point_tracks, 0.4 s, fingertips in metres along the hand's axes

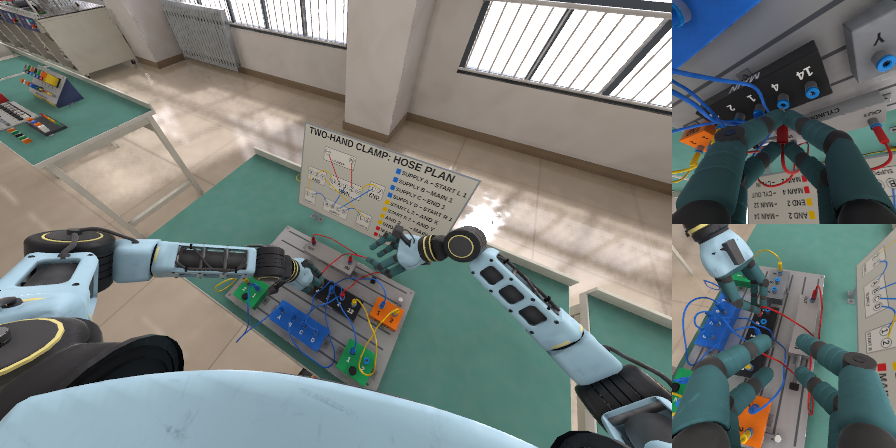R 109 89 606, -69 22 69, 31 -77 56, 22, tips 19 -19 131, 19 19 131, -19 19 131, -19 -19 131. L -67 170 693, 38 36 85, -49 -70 51, 0, tips 18 5 132, 19 -6 133, -19 -10 132, -19 7 132. Base. Camera 767, 0 -59 -81
0: (417.3, 249.4, 0.523)
1: (373.8, 262.6, 0.594)
2: (377.1, 249.3, 0.618)
3 thumb: (0.019, -0.019, 0.131)
4 index: (0.019, 0.019, 0.131)
5 middle: (-0.019, 0.019, 0.131)
6 ring: (-0.019, -0.019, 0.131)
10: (292.6, 271.0, 0.591)
11: (312.1, 275.2, 0.698)
12: (314.9, 280.6, 0.688)
13 thumb: (0.018, 0.005, 0.132)
14 index: (0.019, -0.006, 0.133)
15 middle: (-0.019, -0.010, 0.132)
16 ring: (-0.019, 0.007, 0.132)
base: (0.000, 0.000, 0.000)

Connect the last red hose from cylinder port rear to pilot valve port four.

0: (417.2, 249.4, 0.523)
1: (373.8, 262.5, 0.594)
2: (377.0, 249.3, 0.618)
10: (287.6, 276.4, 0.602)
11: (312.6, 275.7, 0.706)
12: (315.5, 281.0, 0.695)
13 thumb: (0.018, -0.002, 0.128)
14 index: (0.019, 0.007, 0.127)
15 middle: (-0.019, 0.003, 0.127)
16 ring: (-0.019, -0.004, 0.127)
